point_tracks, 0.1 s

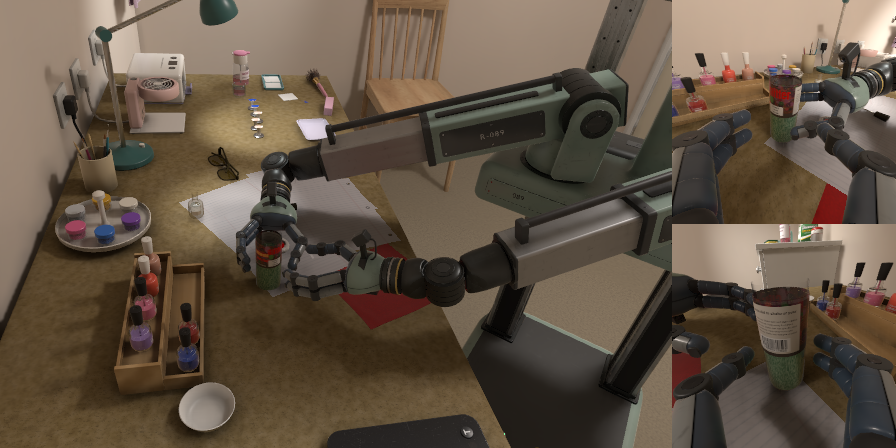R -121 69 935, 1 75 -66, -100 -5 -7, 65, tips 0 -42 146, 12 40 147, -12 41 147. L -57 70 895, -93 -8 37, 36 -52 77, 72, tips 0 45 145, 12 -44 147, -12 -44 147. Camera 656, 8 -81 -58
0: (273.1, 212.0, 1.014)
1: (291.9, 261.8, 0.938)
2: (244.7, 259.7, 0.932)
3: (0.000, -0.042, 0.146)
4: (0.012, 0.040, 0.147)
5: (-0.012, 0.041, 0.147)
10: (368.0, 271.5, 0.851)
11: (312.8, 248.4, 0.931)
12: (291.4, 279.3, 0.860)
13: (0.000, 0.045, 0.145)
14: (0.012, -0.044, 0.147)
15: (-0.012, -0.044, 0.147)

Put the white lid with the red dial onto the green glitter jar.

0: (274.0, 200.5, 1.025)
1: (294.5, 249.0, 0.949)
2: (244.0, 246.6, 0.943)
3: (0.000, -0.045, 0.145)
4: (0.012, 0.044, 0.147)
5: (-0.012, 0.044, 0.147)
10: (367.9, 271.4, 0.851)
11: (312.8, 248.3, 0.931)
12: (291.4, 279.4, 0.859)
14: (0.012, -0.044, 0.146)
15: (-0.012, -0.044, 0.146)
